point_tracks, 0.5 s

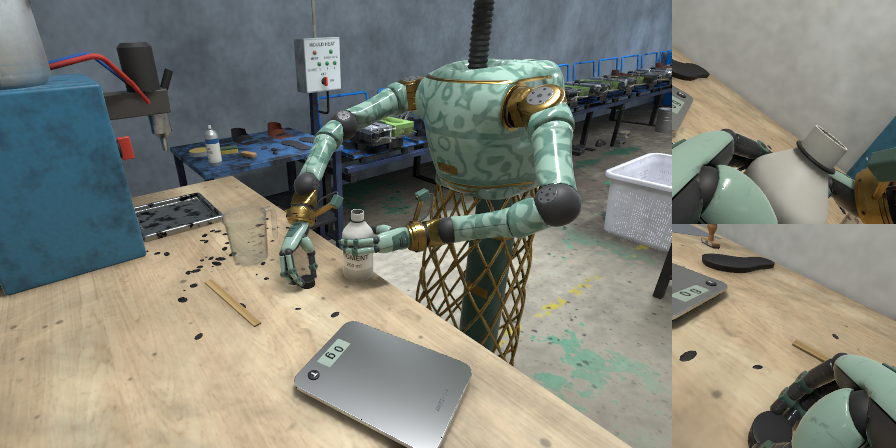R -62 110 834, 35 93 11, -68 33 -65, 24, tips 13 21 104, 17 58 105, 3 57 105. L 33 26 836, -88 -7 48, 46 -39 79, 54, tips 13 -5 105, 18 -74 105, 4 -71 105. Camera 473, -4 -90 -43
0: (284.3, 222.2, 0.820)
1: (312.9, 271.7, 0.848)
2: (297.4, 280.6, 0.820)
3: (0.013, 0.021, 0.104)
4: (0.017, 0.058, 0.105)
5: (0.003, 0.057, 0.105)
10: (406.6, 241.1, 0.779)
11: (358.6, 228.4, 0.866)
12: (343.1, 243.3, 0.807)
13: (0.013, -0.005, 0.105)
14: (0.018, -0.074, 0.105)
15: (0.004, -0.071, 0.105)

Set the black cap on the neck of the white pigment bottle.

0: (284.5, 222.6, 0.821)
1: (310.7, 273.4, 0.844)
2: (300.0, 279.6, 0.824)
3: (0.013, 0.033, 0.101)
4: (0.017, 0.048, 0.103)
5: (0.004, 0.052, 0.104)
10: (406.8, 240.6, 0.780)
11: (356.5, 230.3, 0.857)
12: (346.1, 240.2, 0.817)
13: (0.017, -0.051, 0.091)
14: (0.017, -0.040, 0.098)
15: (0.004, -0.052, 0.101)
